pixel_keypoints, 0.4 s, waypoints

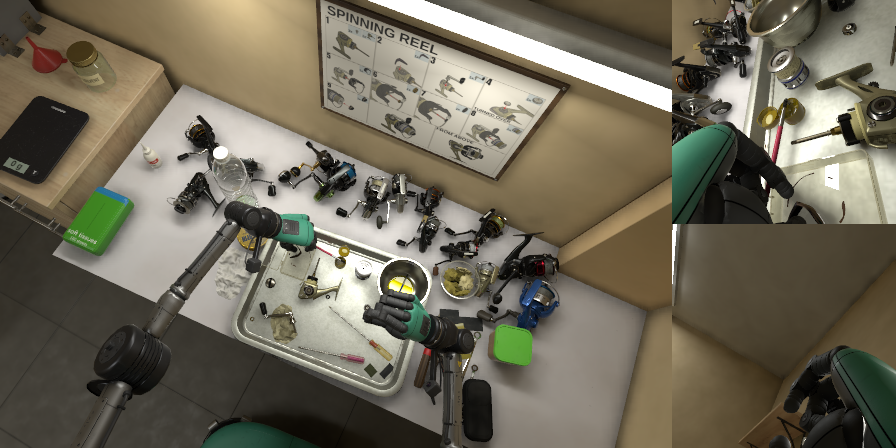R 47 163 799, -96 -27 10, -1 -35 -94, 10, tips 17 29 106, 18 65 108, 6 43 74, -10 40 66, -21 39 60. L -85 61 1071, 0 35 93, -100 4 -1, 8, tips 15 -30 124, 15 -62 125, 6 -44 75, -10 -40 66, -22 -39 60. Base. Camera 1039, 0 -36 -93

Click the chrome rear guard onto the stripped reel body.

R588658501524632504525628498t500500500i500501500m500500500r500500499l501500500 L461512503459537502473535502t500499500i499497500m500500500r500500500l500500500 B500500500
